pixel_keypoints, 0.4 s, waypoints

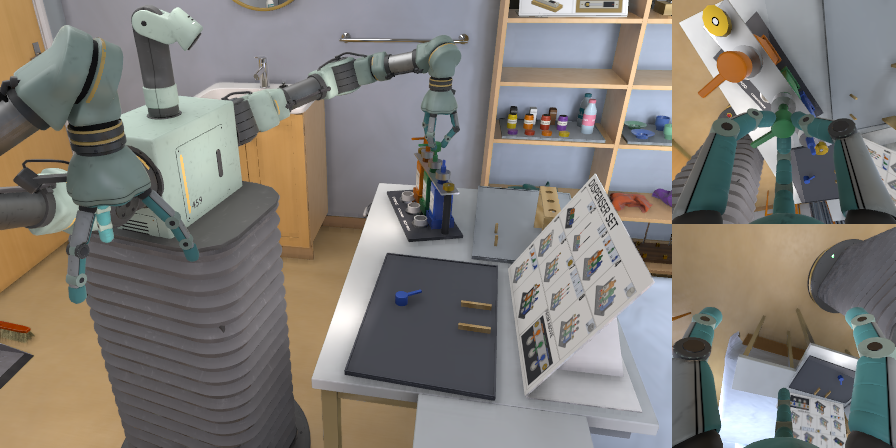R -270 43 703, 2 88 47, 38 -44 81, 142, tips 0 -82 147, 71 41 147, -71 41 147. L 277 -222 1504, 2 88 47, 100 -2 -2, 21, tips 0 17 146, 17 -9 145, -17 -10 146. Base. Camera 1537, -2 -88 -47

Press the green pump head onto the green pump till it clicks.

R271419500t500500500 L602319503603383503594383503t500477488i474516481m528516481 B500500500
